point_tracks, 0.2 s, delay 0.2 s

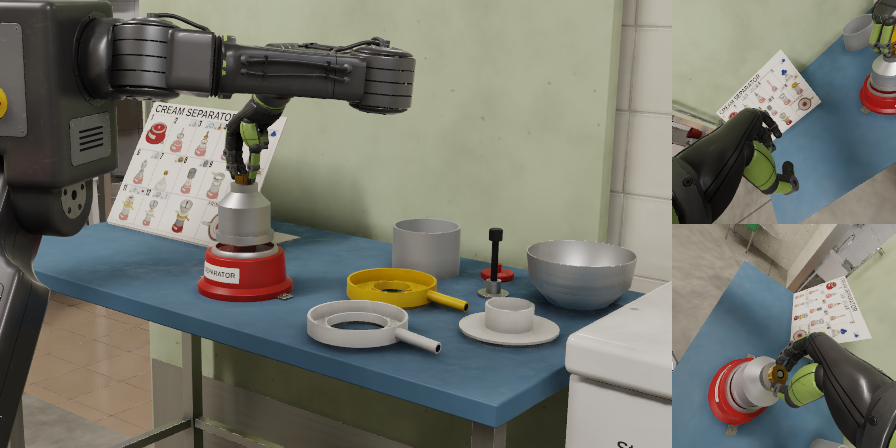R -158 -90 1805, 0 97 22, -57 -18 80, 25, tips 16 27 124, 25 68 126, 6 66 125, -10 43 56, -22 42 50. L -470 -224 1914, -1 98 21, -72 14 -68, 25, tips 16 -19 106, 17 -74 107, 7 -43 74, -10 -40 66, -21 -40 59. Base. Camera 524, 1 -98 -22
0: (243.5, 103.0, 1.779)
1: (251.1, 173.6, 1.788)
2: (238.2, 169.9, 1.823)
3: (0.016, 0.027, 0.124)
4: (0.025, 0.068, 0.126)
5: (0.006, 0.066, 0.125)
6: (-0.010, 0.043, 0.056)
7: (-0.022, 0.042, 0.050)
10: (78.5, 36.2, 1.889)
11: (70.4, 102.7, 1.898)
12: (91.9, 101.3, 1.929)
13: (0.016, -0.019, 0.106)
14: (0.017, -0.074, 0.107)
15: (0.007, -0.043, 0.074)
16: (-0.010, -0.040, 0.066)
17: (-0.021, -0.040, 0.059)
base: (0.000, 0.000, 0.000)

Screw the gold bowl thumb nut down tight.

0: (243.9, 103.0, 1.779)
1: (244.9, 173.2, 1.791)
2: (244.9, 170.3, 1.820)
3: (0.019, 0.054, 0.115)
4: (0.022, 0.053, 0.121)
5: (0.005, 0.054, 0.120)
7: (-0.021, 0.042, 0.051)
10: (78.5, 36.2, 1.889)
11: (70.4, 102.8, 1.898)
12: (92.0, 101.3, 1.929)
